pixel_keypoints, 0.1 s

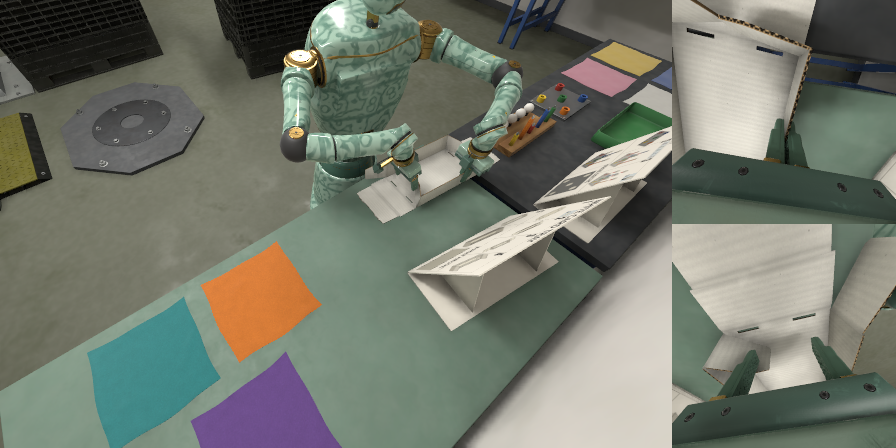R 239 -153 1037, 28 39 88, -53 -70 48, 74. L 441 -162 1061, -3 53 85, 53 73 -43, 2. Base. Camera 818, 0 -57 -82

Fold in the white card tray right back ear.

R563396487574445485554416490 L638394505625433507622429503 B500500500
